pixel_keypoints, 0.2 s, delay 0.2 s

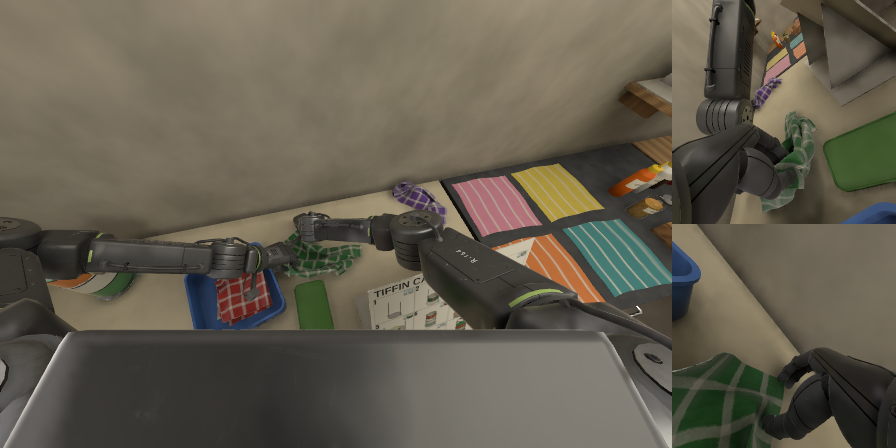R -120 31 813, 0 49 87, -48 -76 43, 42, tips 13 12 104, 20 66 105, 5 66 105, -8 34 55, -18 33 50. L -136 124 634, 0 50 87, -83 48 -28, 0, tips 13 -36 102, 19 -48 104, 5 -47 104, -8 -36 47, -18 -35 43. Base. Head 0 60. Camera 1538, 0 -50 -87

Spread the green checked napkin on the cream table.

R461487503469521506464504500t500500500i500500500m500500500r500500500l500500500 L442539500t502490496i499506498m499505498r500501500l500500500 B500500500 E501500
